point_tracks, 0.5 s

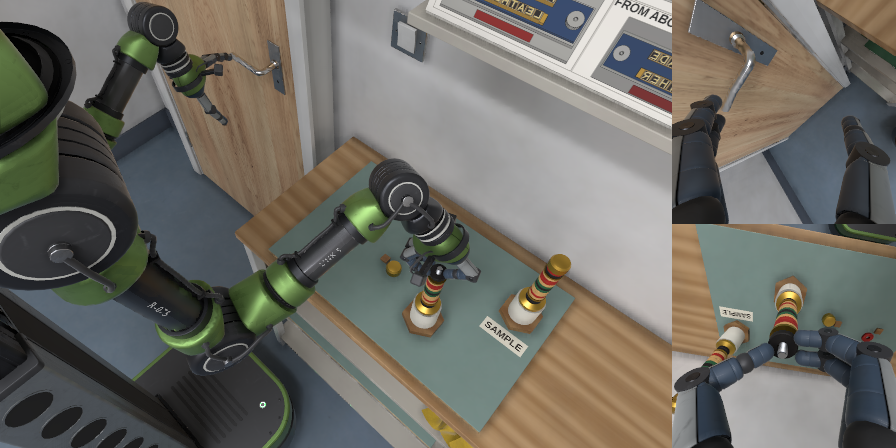R 183 87 837, 15 50 85, -87 -35 36, 20, tips 0 -19 129, 12 18 131, -12 18 130. L -269 -322 1108, 38 -3 92, -2 100 4, 126, tips 0 75 145, 12 -74 147, -12 -74 147. Base. Camera 1775, -2 -56 -83
0: (440.2, 239.7, 0.735)
1: (447.7, 275.7, 0.830)
2: (426.8, 267.2, 0.844)
3: (0.000, -0.019, 0.129)
4: (0.012, 0.018, 0.131)
5: (-0.012, 0.018, 0.130)
10: (187.8, 74.4, 0.997)
11: (221.5, 118.7, 1.111)
12: (222.2, 56.6, 1.105)
13: (0.000, 0.075, 0.145)
14: (0.012, -0.074, 0.147)
15: (-0.012, -0.074, 0.147)
base: (0.000, 0.000, 0.000)

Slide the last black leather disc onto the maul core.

0: (442.6, 235.8, 0.746)
1: (443.3, 275.4, 0.839)
2: (430.1, 270.1, 0.847)
3: (0.000, -0.012, 0.126)
4: (0.012, 0.011, 0.128)
5: (-0.012, 0.012, 0.128)
10: (187.9, 74.3, 0.997)
11: (221.6, 118.7, 1.111)
12: (222.3, 56.5, 1.105)
